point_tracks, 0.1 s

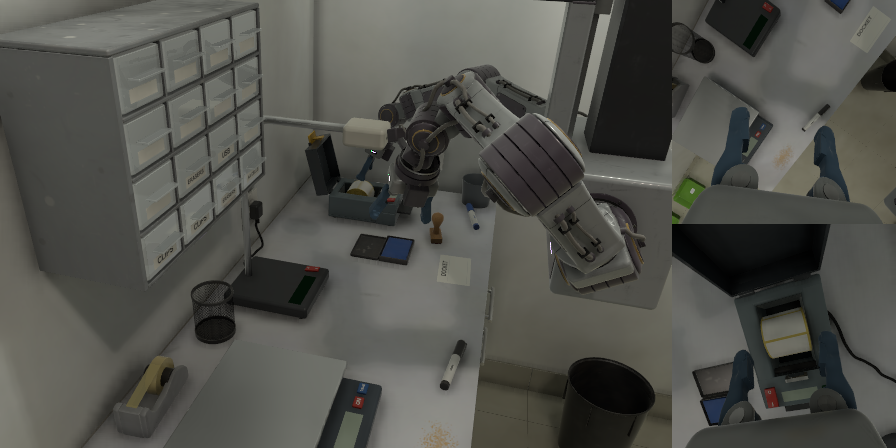R 81 -148 1615, -38 76 52, 28 -44 85, 72. L 107 -19 965, -16 66 74, 99 9 14, 72. Base. Camera 754, 2 -88 -47
0: (382.6, 133.0, 1.552)
1: (360.0, 175.8, 1.576)
2: (368.0, 163.7, 1.654)
10: (419.3, 158.2, 0.877)
11: (426.5, 214.2, 0.971)
12: (372.5, 209.3, 0.958)
base: (0.000, 0.000, 0.000)

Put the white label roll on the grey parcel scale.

0: (380.4, 141.6, 1.564)
1: (357.9, 183.7, 1.589)
2: (365.9, 171.0, 1.667)
10: (419.2, 158.2, 0.876)
11: (426.4, 214.3, 0.971)
12: (372.4, 209.3, 0.958)
